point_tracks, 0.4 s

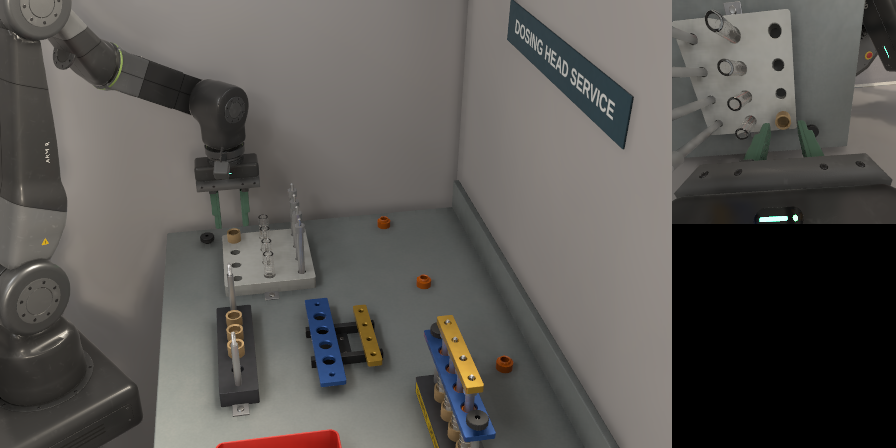R -191 -8 1471, 2 86 51, -99 9 -12, 38. Camera 809, -2 -86 -51
0: (225.0, 159.4, 1.410)
1: (246.7, 217.1, 1.474)
2: (214.9, 220.0, 1.467)

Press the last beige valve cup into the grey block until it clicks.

0: (224.7, 160.7, 1.409)
1: (246.4, 218.3, 1.473)
2: (214.6, 221.2, 1.467)
